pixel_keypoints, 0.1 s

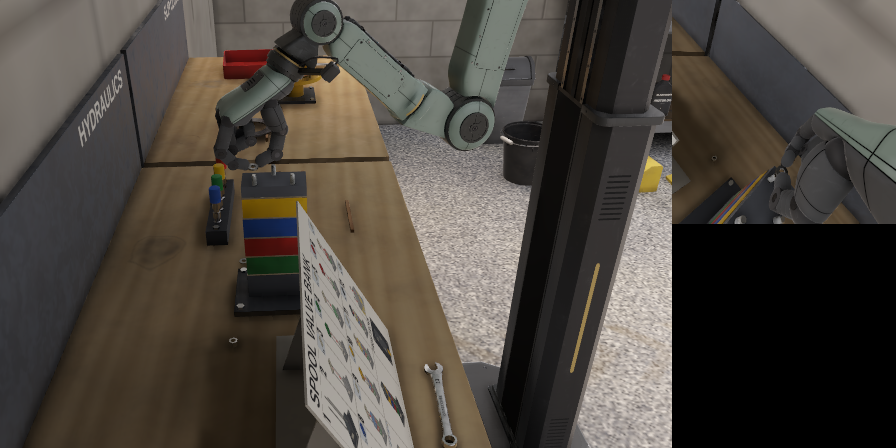R -141 -94 1085, -1 87 49, -94 17 -31, 3, tips 22 39 129, 25 69 131, 8 54 76, -14 52 67. Base. Camera 733, 1 -87 -50

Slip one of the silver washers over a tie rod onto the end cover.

R412317502421418502410421504t501506497i501495497m500499501r500500500 B500500500
